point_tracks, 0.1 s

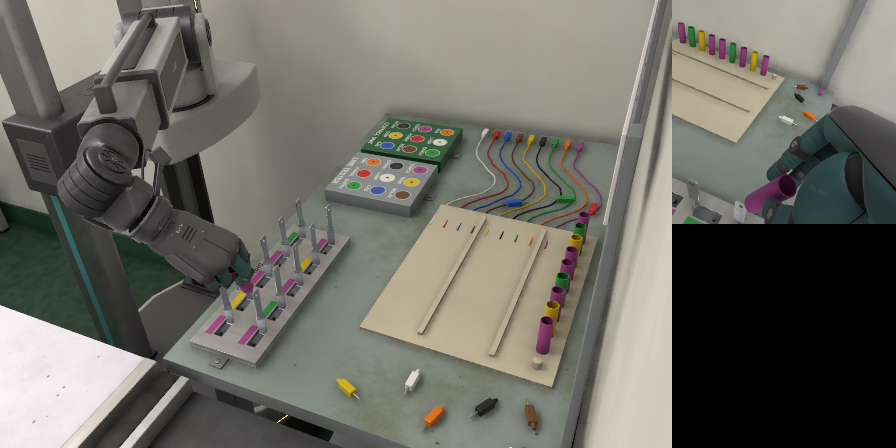R -144 68 895, 23 54 81, 89 22 -40, 12, tips 14 34 122, 24 61 122, 6 59 122, -8 29 64, -17 31 57. Base. Camera 1517, -7 -82 -57
0: (199.8, 225.9, 0.798)
1: (225.1, 268.2, 0.901)
2: (243.4, 273.6, 0.889)
3: (0.014, 0.034, 0.122)
4: (0.024, 0.061, 0.122)
5: (0.006, 0.059, 0.122)
6: (-0.008, 0.029, 0.064)
7: (-0.017, 0.031, 0.057)
base: (0.000, 0.000, 0.000)

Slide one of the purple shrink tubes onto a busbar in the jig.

0: (200.9, 226.6, 0.798)
1: (229.1, 269.9, 0.899)
2: (240.7, 273.3, 0.891)
3: (0.014, 0.040, 0.120)
4: (0.023, 0.058, 0.122)
5: (0.006, 0.054, 0.120)
6: (-0.008, 0.029, 0.063)
7: (-0.016, 0.031, 0.058)
